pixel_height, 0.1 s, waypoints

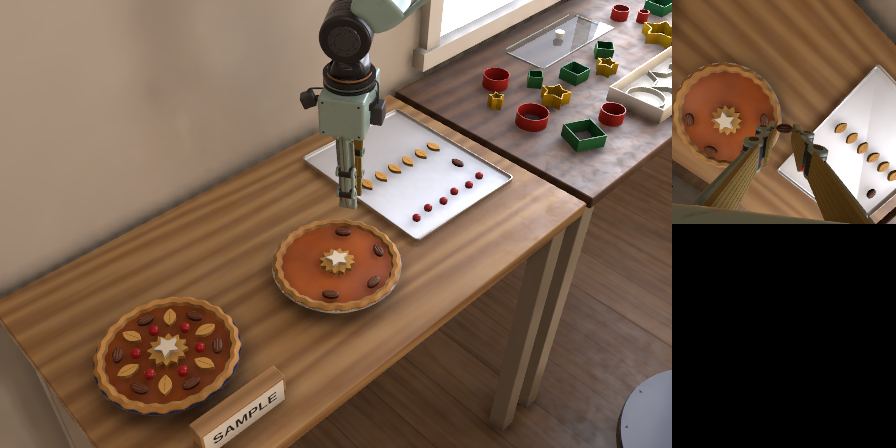R 23 891 1079, 2 100 1, 27 -1 96, 29. Camera 998, 0 67 74, 100 1 0

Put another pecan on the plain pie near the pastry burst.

R308220092500539502499
